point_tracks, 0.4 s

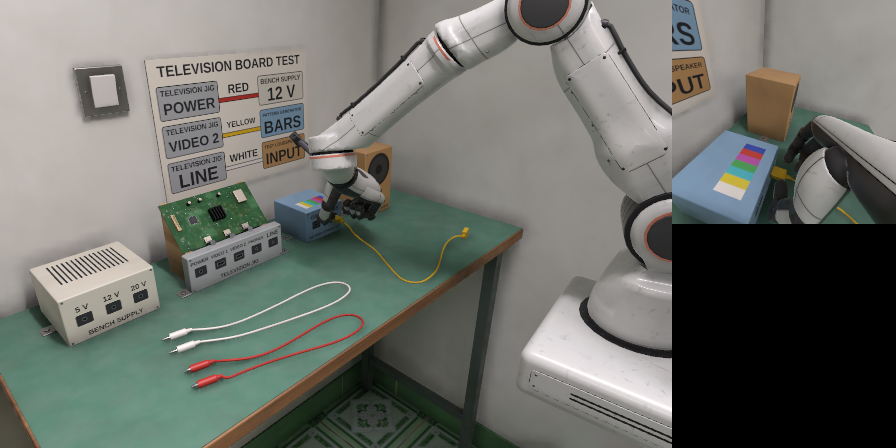R 5 -16 1147, -28 68 68, 72 -32 61, 17, tips 24 40 154, 24 94 156, 9 61 106, -14 57 94, -31 55 84. Base. Camera 508, 0 -91 -41
0: (352.1, 179.7, 1.065)
1: (331.7, 218.8, 1.136)
2: (342.5, 214.1, 1.158)
3: (0.024, 0.040, 0.154)
4: (0.024, 0.094, 0.156)
5: (0.009, 0.061, 0.106)
6: (-0.014, 0.057, 0.094)
7: (-0.031, 0.055, 0.084)
base: (0.000, 0.000, 0.000)

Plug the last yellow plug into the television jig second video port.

0: (358.7, 176.6, 1.046)
1: (337.1, 217.0, 1.114)
2: (347.4, 212.1, 1.137)
5: (0.009, 0.062, 0.106)
6: (-0.014, 0.057, 0.093)
7: (-0.030, 0.055, 0.084)
